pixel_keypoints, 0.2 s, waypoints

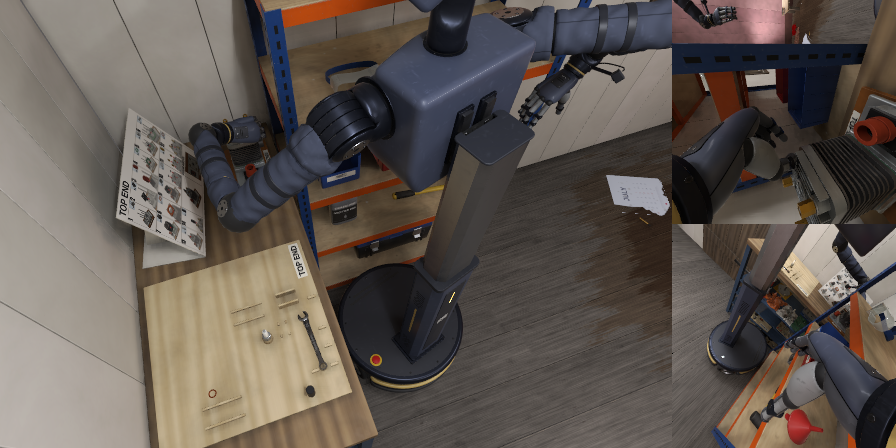R 612 -312 1253, 3 55 83, -88 41 -24, 96, tips 15 -12 123, 21 106 124, 4 106 125, -13 107 122, -28 104 102. L -260 -285 1345, -2 -28 96, -100 7 0, 11, tips 17 -31 123, 15 -69 126, 7 -43 74, -10 -40 66, -21 -39 60. Base. Camera 1135, -4 -55 -83

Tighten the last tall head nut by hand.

R721290501719330501689350501t500500500i500500500m500500500 L408367503406364503424362503t491529501i500500500m500500500r500500500l500500500 B500500500
